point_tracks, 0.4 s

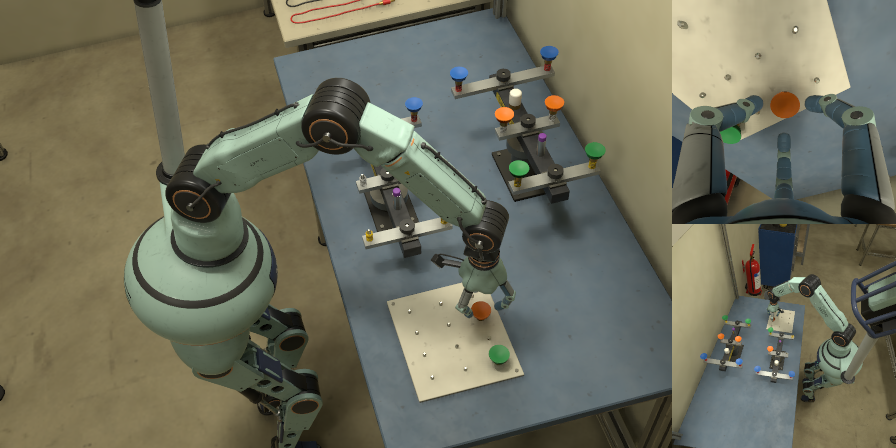R 299 159 1796, 9 61 78, 73 -58 36, 55, tips 0 -35 147, 31 18 147, -31 18 146. Base. Camera 1597, -9 -62 -78
0: (482.1, 266.8, 1.702)
1: (467.6, 311.4, 1.782)
2: (492.0, 289.3, 1.809)
3: (0.000, -0.035, 0.147)
4: (0.031, 0.018, 0.147)
5: (-0.031, 0.018, 0.146)
base: (0.000, 0.000, 0.000)

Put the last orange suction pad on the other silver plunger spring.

0: (481.2, 274.0, 1.724)
1: (467.6, 318.0, 1.804)
2: (491.6, 295.9, 1.831)
3: (0.000, -0.036, 0.147)
5: (-0.031, 0.017, 0.147)
